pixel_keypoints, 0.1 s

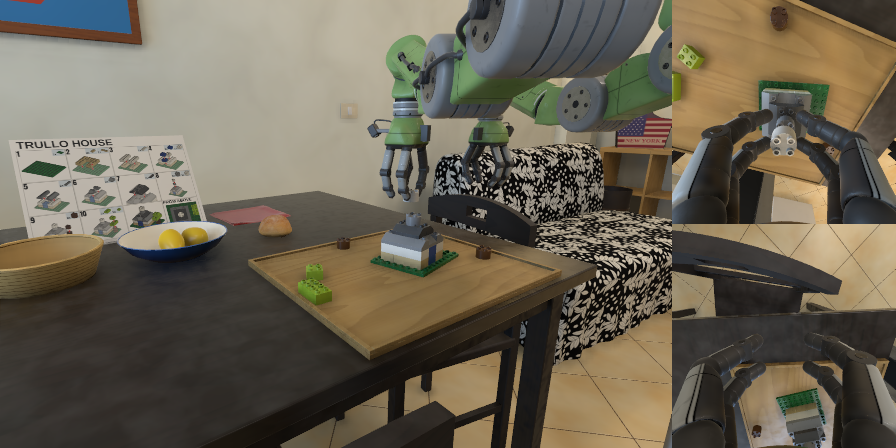R 389 -115 1004, 1 97 26, 54 21 -81, 45, tips 18 -31 147, 18 30 147, -18 30 147, -18 -30 146. L 143 -69 807, 0 97 26, 63 -20 75, 25, tips 19 20 146, 18 -20 146, -18 -22 147, -18 22 147. Base. Camera 303, -1 -97 -26

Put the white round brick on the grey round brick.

R651363500637431497657435503t500500500i500500500m500500500r500500500 L572371504576455506563461501t500500500i500500500m500506498r500494498
